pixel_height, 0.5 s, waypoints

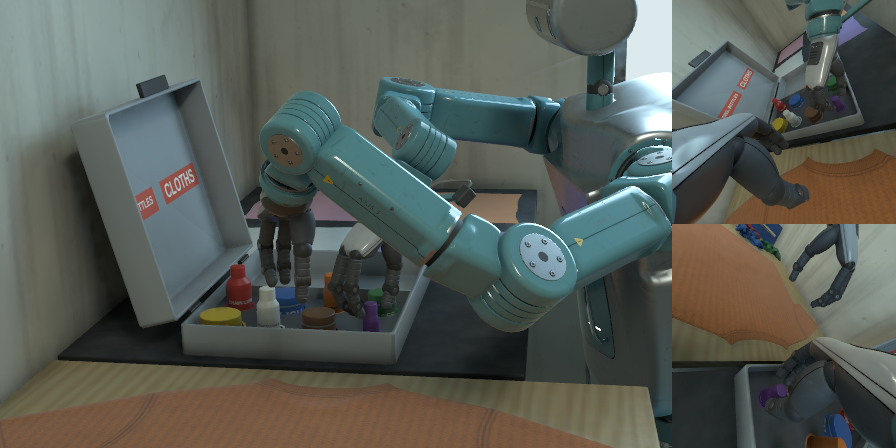R 31 470 1357, 0 100 0, -83 0 -55, 32, tips 15 24 124, 22 70 125, 4 70 125. L -68 386 1203, 0 100 -1, 37 -1 -93, 60, tips 15 -9 124, 21 -83 126, 4 -84 126. Base. Camera 540, -1 25 97, 100 3 0

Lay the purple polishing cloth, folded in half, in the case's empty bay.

R369283098500500500501t500499500i500500500m500500500 L289280155500500500490t500494500i500503500m500505500 B500500500
